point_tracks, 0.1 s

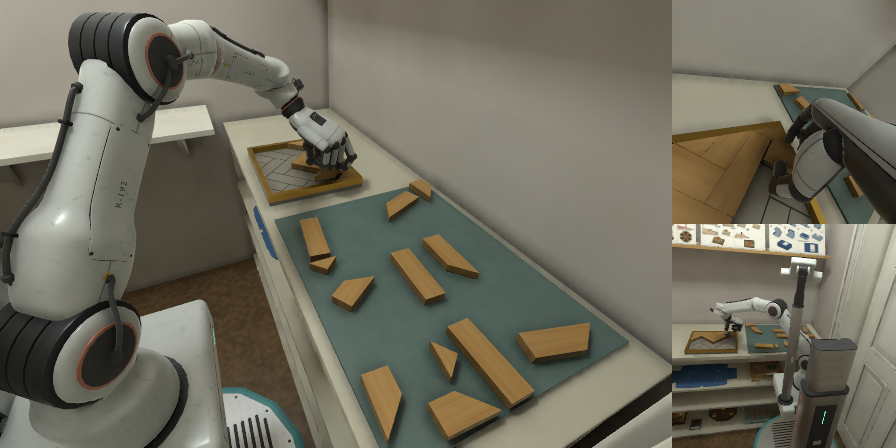R -17 -160 918, 5 72 69, 93 22 -30, 21, tips 24 37 155, 24 96 157, 10 64 90, -14 61 79, -31 59 72. Base. Camera 1326, 0 -79 -61
0: (326.4, 131.3, 0.835)
1: (322.9, 167.6, 0.924)
2: (335.8, 170.0, 0.912)
3: (0.024, 0.037, 0.155)
4: (0.024, 0.096, 0.157)
5: (0.010, 0.064, 0.090)
6: (-0.014, 0.061, 0.079)
7: (-0.031, 0.059, 0.072)
base: (0.000, 0.000, 0.000)

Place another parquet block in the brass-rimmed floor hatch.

0: (326.3, 132.1, 0.836)
1: (325.2, 168.7, 0.923)
2: (333.4, 170.2, 0.915)
3: (0.025, 0.052, 0.150)
4: (0.026, 0.082, 0.151)
7: (-0.030, 0.059, 0.072)
